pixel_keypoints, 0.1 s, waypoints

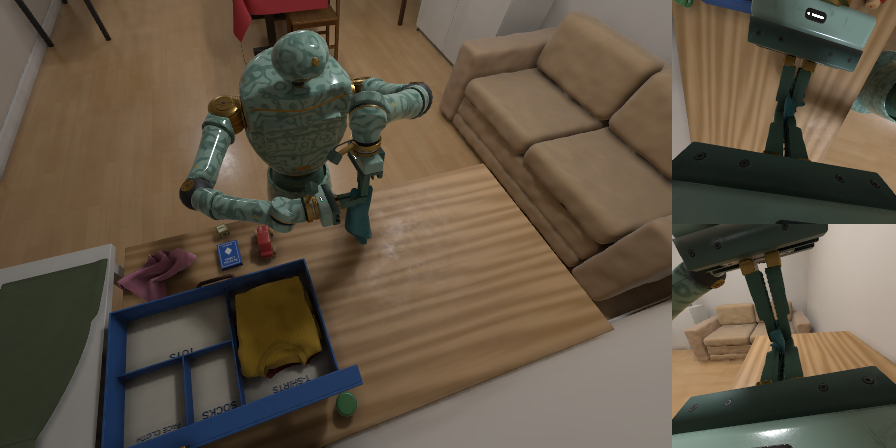R 65 -71 804, 95 -23 19, 30 70 -65, 4. L 69 -90 786, 2 67 74, -32 -70 64, 4. Base. Camera 1677, 4 -54 -84

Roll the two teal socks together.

R480473499522456497524462503 L528388500523441504528453496 B500500500
